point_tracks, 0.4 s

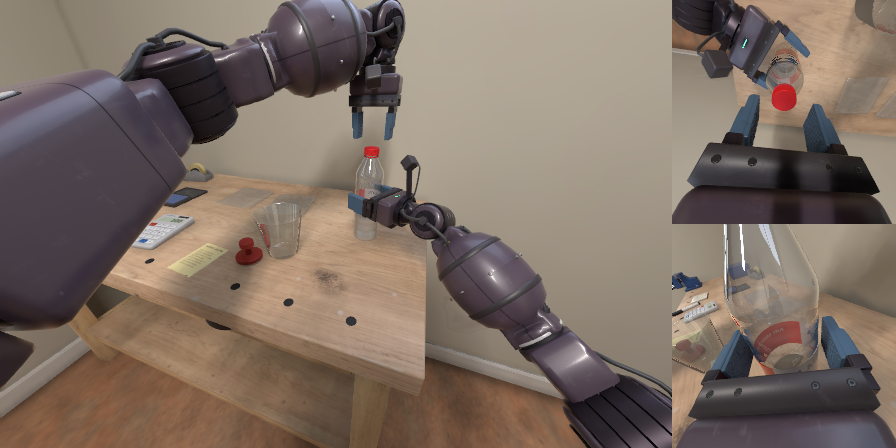R 75 -68 567, -67 -37 65, 74 -33 58, 84. L 79 -196 492, 1 88 48, -93 -17 33, 56. Camera 338, 0 -87 -50
0: (407.8, 211.7, 0.489)
1: (350.5, 201.3, 0.537)
2: (378.7, 190.2, 0.597)
10: (376.4, 63.9, 0.435)
11: (355.1, 130.9, 0.505)
12: (389.9, 132.2, 0.480)

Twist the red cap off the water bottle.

0: (407.9, 211.7, 0.489)
1: (352.0, 200.7, 0.539)
2: (377.6, 190.7, 0.594)
10: (375.4, 70.4, 0.440)
11: (356.4, 135.3, 0.518)
12: (387.5, 138.1, 0.477)
